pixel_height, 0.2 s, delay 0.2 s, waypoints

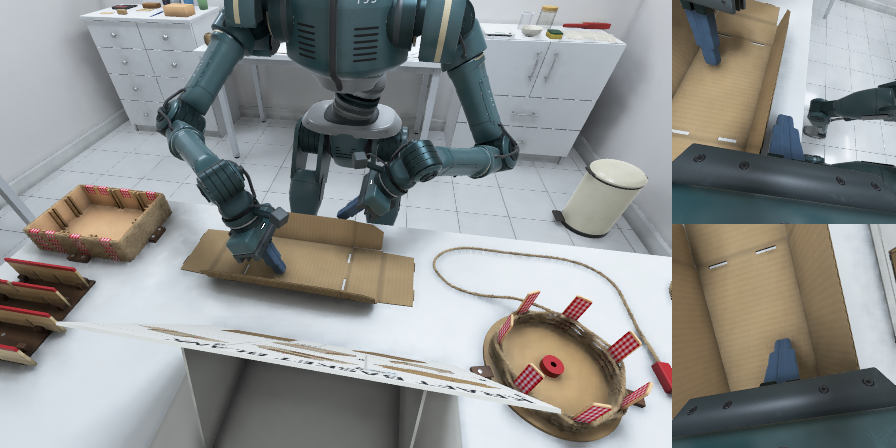R -118 510 427, 35 93 -9, -22 -1 -98, 0. L 15 474 546, -67 73 13, 20 1 98, 0. Base. Camera 527, 0 68 74, 100 0 0

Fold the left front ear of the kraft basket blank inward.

R279267009502500500500 L375221045500500501500 B501500500
